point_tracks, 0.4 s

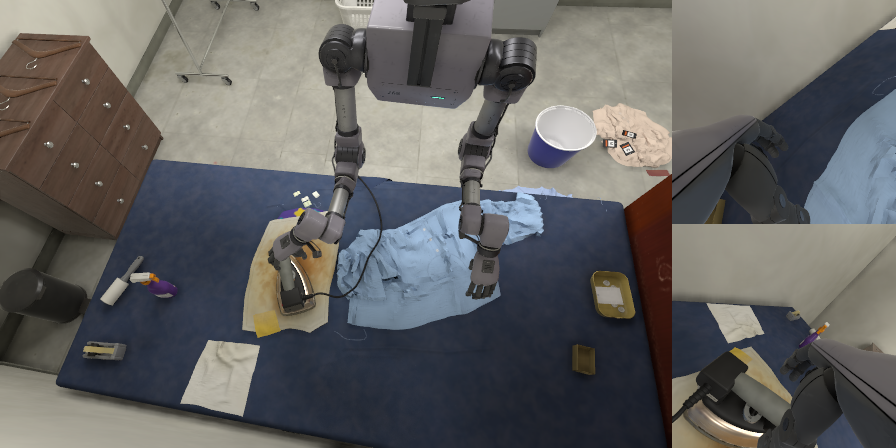R -152 125 1230, 8 42 90, -95 30 -6, 77, tips 15 0 125, 25 93 125, 5 93 125, -15 93 122, -38 92 108. L 440 184 1189, 8 42 90, 16 -90 41, 75, tips 15 -2 124, 25 -92 125, 5 -92 125, -15 -91 122, -37 -91 108. Base. Camera 1418, -8 -42 -90
0: (282.3, 247.2, 1.122)
1: (303.7, 255.8, 1.233)
2: (275.9, 264.7, 1.228)
3: (0.015, 0.000, 0.125)
4: (0.025, 0.093, 0.125)
5: (0.005, 0.093, 0.125)
6: (-0.015, 0.093, 0.122)
7: (-0.038, 0.092, 0.108)
10: (480.6, 268.1, 1.081)
11: (470.4, 265.6, 1.209)
12: (470.1, 293.8, 1.170)
13: (0.015, -0.002, 0.124)
14: (0.025, -0.092, 0.125)
15: (0.005, -0.092, 0.125)
16: (-0.015, -0.091, 0.122)
17: (-0.037, -0.091, 0.108)
base: (0.000, 0.000, 0.000)

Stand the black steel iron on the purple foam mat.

0: (282.6, 247.5, 1.122)
1: (303.9, 256.0, 1.233)
2: (276.2, 264.9, 1.227)
3: (0.015, 0.000, 0.124)
10: (480.6, 268.1, 1.081)
11: (470.4, 265.6, 1.209)
12: (470.1, 293.9, 1.170)
15: (0.005, -0.093, 0.126)
16: (-0.015, -0.092, 0.122)
17: (-0.038, -0.091, 0.108)
